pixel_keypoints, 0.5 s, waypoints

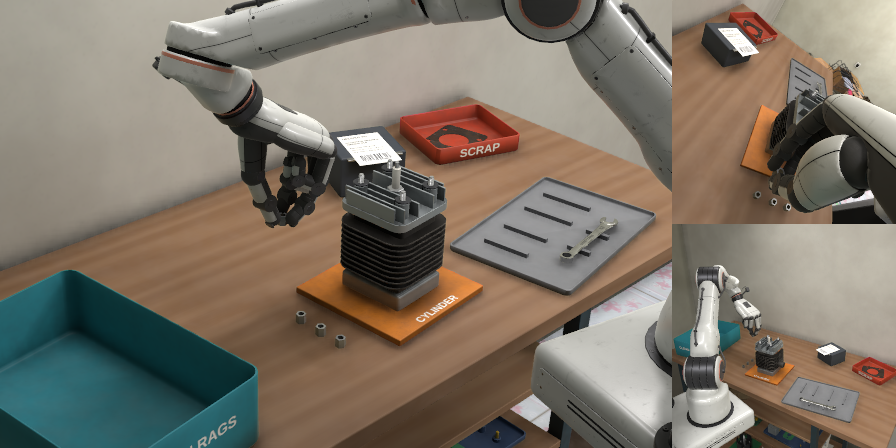R -76 -18 1524, -4 87 49, 79 -27 55, 1, tips 21 56 176, 34 77 178, 8 79 178, -14 60 80, -31 59 72. Base. Camera 904, 2 -87 -49

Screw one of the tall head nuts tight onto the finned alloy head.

R472270487466397488476392487t501508497i499496498m500496498r499502499l501500500 B500500500
